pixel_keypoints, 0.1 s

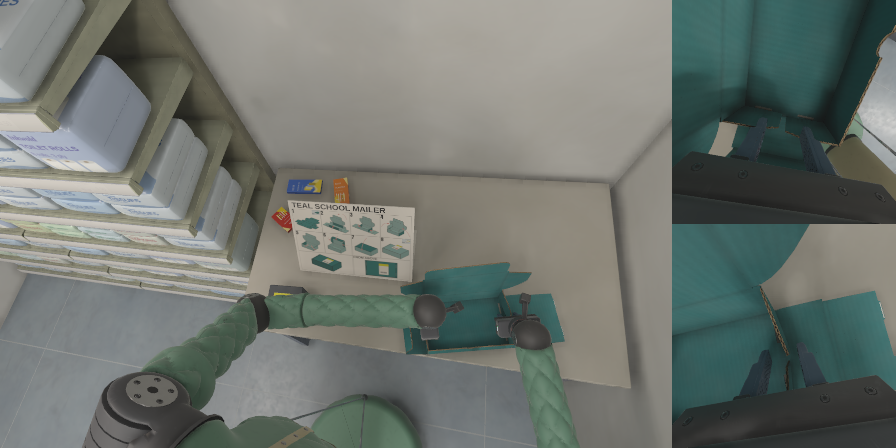R 522 283 1197, 15 -1 99, 98 -13 -15, 36. L 276 303 1195, 19 38 91, 4 92 -39, 46. Base. Camera 1325, -19 -41 -89

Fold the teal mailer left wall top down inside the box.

R681653500665638498672637503 L589637506591667504587629507 B500500500
